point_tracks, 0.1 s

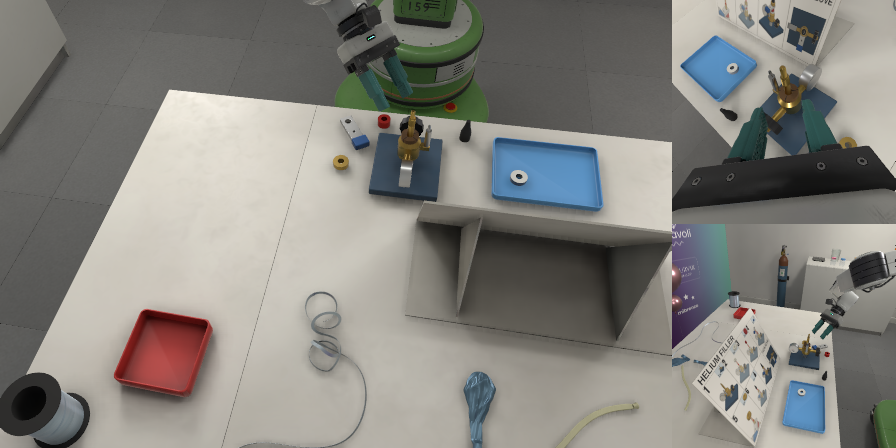R 104 -231 975, 49 85 18, -79 52 -31, 45. Base. Camera 829, -3 -56 -83
0: (360.7, 35.1, 0.953)
1: (405.9, 87.8, 0.985)
2: (378.8, 103.7, 0.965)
base: (0.000, 0.000, 0.000)

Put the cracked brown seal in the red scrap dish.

0: (361.5, 44.8, 0.934)
1: (410.4, 94.8, 0.968)
2: (385.3, 112.8, 0.945)
